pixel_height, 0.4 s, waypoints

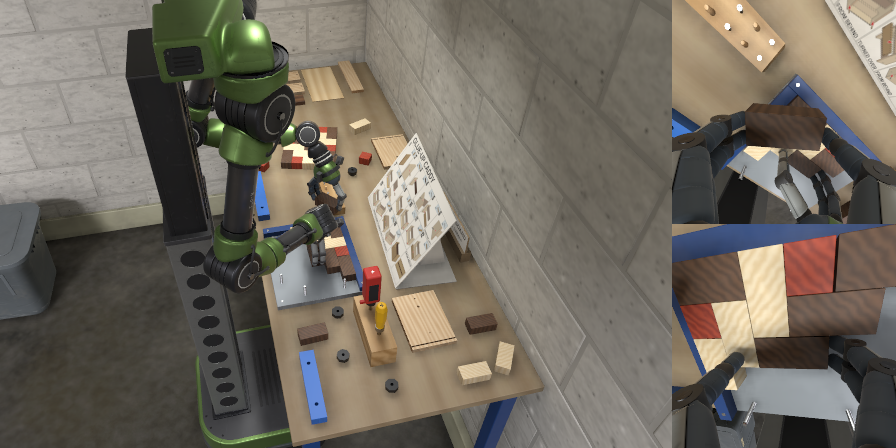R -65 1287 1233, -4 99 15, 23 16 -96, 90, tips 0 -53 145, 12 54 146, -12 54 146. L -26 1208 1361, 0 100 -1, 78 -1 -63, 75, tips 0 47 145, 12 -46 147, -12 -45 147. Base. Camera 1345, 0 69 72, 100 0 0

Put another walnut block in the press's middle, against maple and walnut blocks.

R314246060500500500496t500499500i500496501m500496500 L326199138500499500484t500491500i500507500m500507500 B499500500
